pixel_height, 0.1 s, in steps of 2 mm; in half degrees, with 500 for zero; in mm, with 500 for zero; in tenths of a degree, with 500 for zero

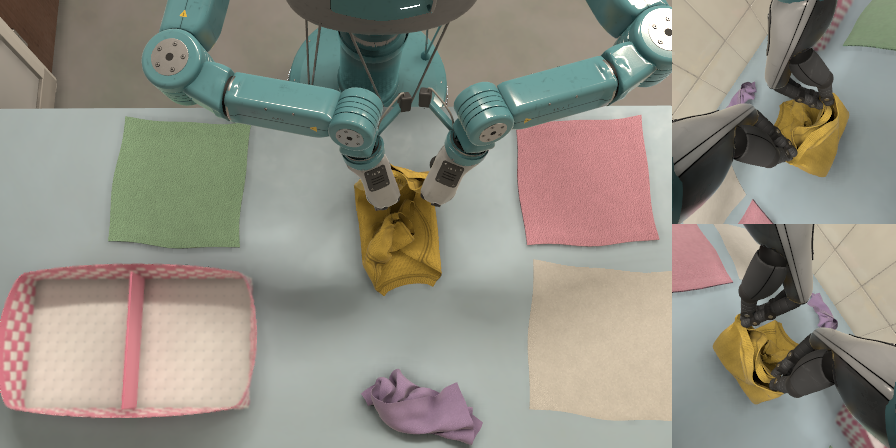R 67 1123 341, -6 95 29, 36 29 -88, 0, tips 16 37 125, 22 50 125, 4 50 125. L 165 1111 344, 6 95 29, 35 -29 89, 0, tips 12 -47 123, 21 -45 124, 3 -50 125. Base. Camera 2042, 0 97 23, 100 0 0

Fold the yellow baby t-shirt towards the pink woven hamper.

R376191460500503494500t504536483i496478489m501491495 L434188465501498506500t507472485i497519490m502509495 B500500500
